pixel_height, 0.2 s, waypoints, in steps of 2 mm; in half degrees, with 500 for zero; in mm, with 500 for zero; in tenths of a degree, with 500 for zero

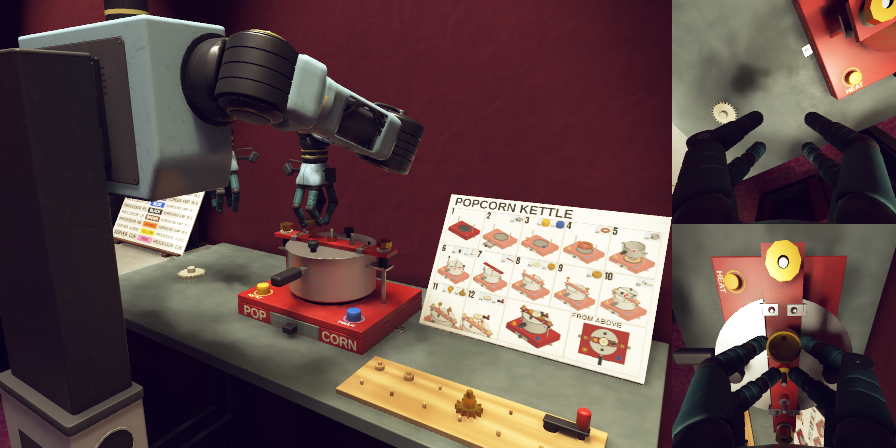R -49 270 1092, 0 100 -1, 58 1 82, 28, tips 19 -22 131, 19 22 131, -19 12 128, -19 -10 128. L -276 249 1179, -1 100 0, 42 1 -91, 41, tips 18 28 131, 19 -29 131, -19 -28 131, -19 28 131. Base. Camera 1301, 0 25 97, 100 1 0

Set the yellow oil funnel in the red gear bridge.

R316220515502501500486t500508498i500487496m500500500r500501500 L224204526500500500499t500500500m500500500r500500500 B500500500
